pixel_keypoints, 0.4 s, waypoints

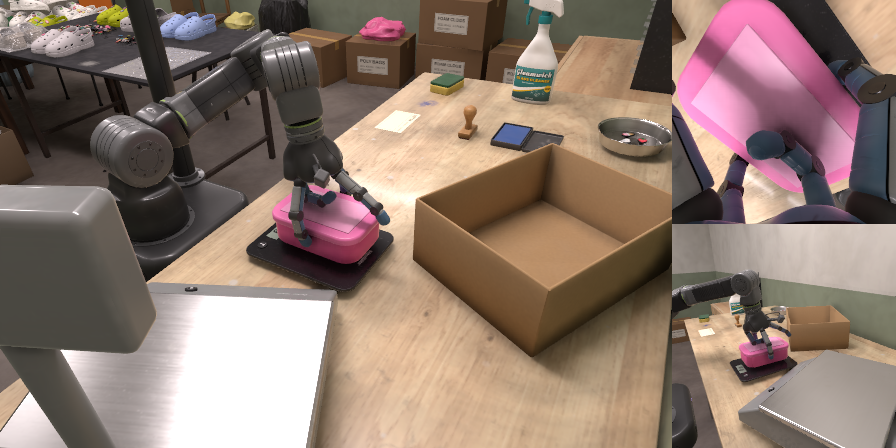R -17 -9 834, 19 85 50, -82 -13 55, 78, tips 0 -114 128, 61 0 148, 0 -20 94, -61 0 148. Camera 1424, -5 -81 -58

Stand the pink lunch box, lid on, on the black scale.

R473406505511506506467496503t500501501i487500500m500500500r513500500
